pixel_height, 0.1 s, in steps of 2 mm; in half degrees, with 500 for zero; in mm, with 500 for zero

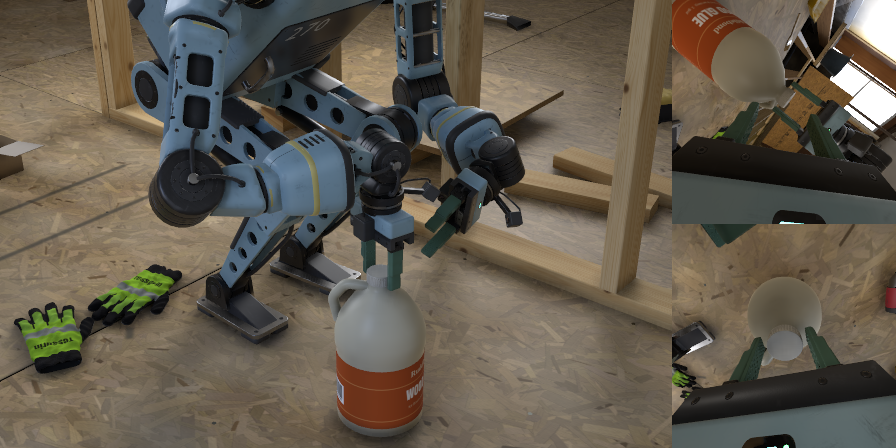R 61 799 1373, 0 100 0, 55 0 -84, 58. L 148 773 1447, -65 36 -67, 2 -88 -48, 68. Camera 1081, -1 46 89, 100 2 0

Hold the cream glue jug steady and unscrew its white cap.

R380273141500500500504 L431236154500500500500
